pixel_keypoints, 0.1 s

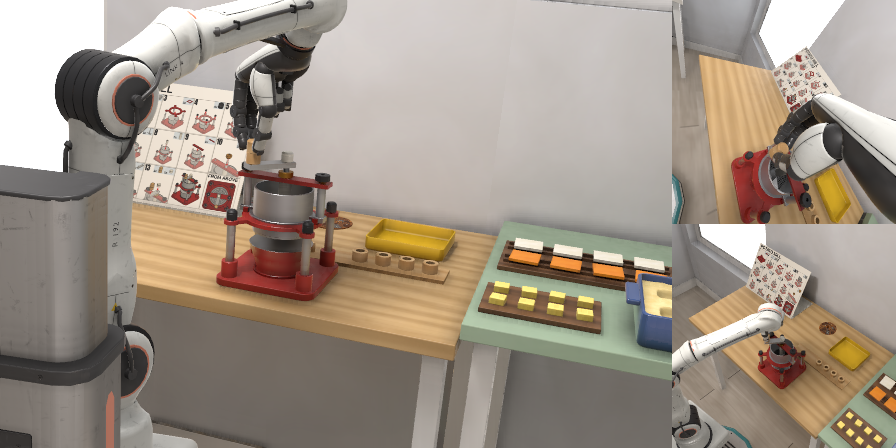R -144 -146 1522, -11 94 31, -48 -32 82, 14, tips 21 48 175, 33 83 178, 7 85 177, -14 61 80, -31 60 72. Base. Camera 596, 8 -95 -30

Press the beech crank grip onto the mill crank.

R426276496423380499418376491t502529489i497484494m500483492r500500500l501500500 B500500500
